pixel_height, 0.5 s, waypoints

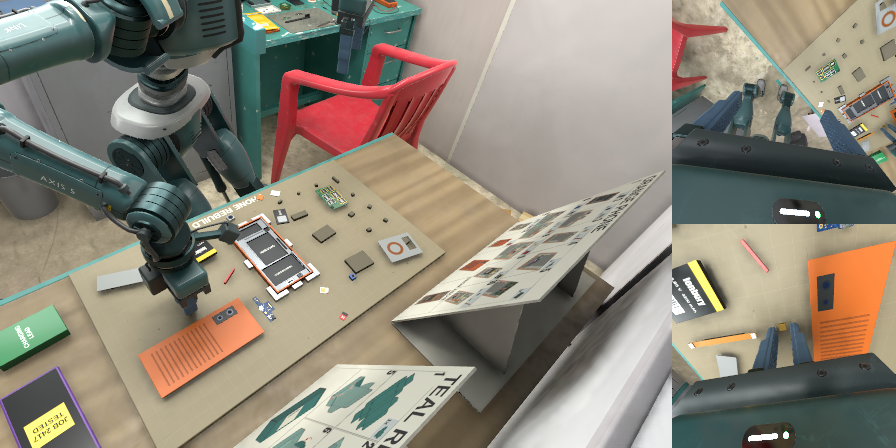R -176 587 359, 0 100 1, 68 1 -73, 19. L 70 341 794, 0 100 0, -25 0 -97, 110. Base. Camera 614, 9 72 69, 99 -12 0

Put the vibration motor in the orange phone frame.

R184300024499500501500 B500500500
